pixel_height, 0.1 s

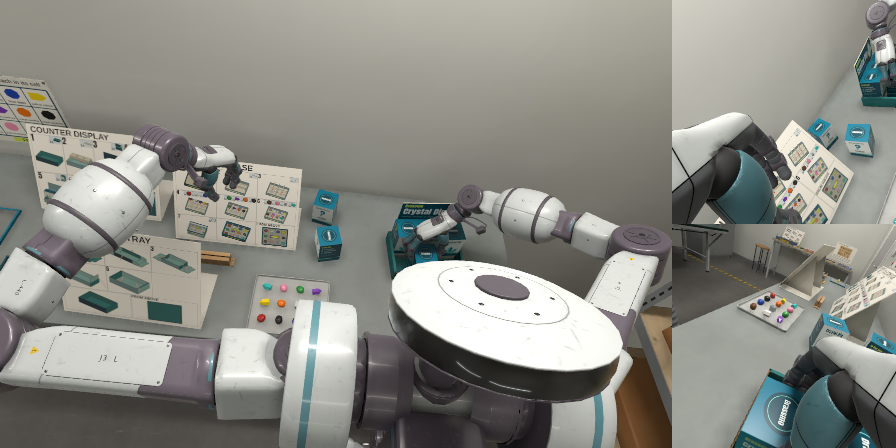R 410 1172 730, 1 98 -21, -100 0 -6, 72, tips 23 11 153, 30 103 155, 6 104 155. L -217 854 702, 0 100 0, -56 0 -83, 37, tips 22 -29 153, 30 -87 155, 6 -87 155. Base. Camera 1269, 8 81 58, 100 -9 0

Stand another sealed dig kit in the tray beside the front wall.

R423252101500500500501t500500500i500501500m500501500 L222187415t500500500m500501500 B500500500
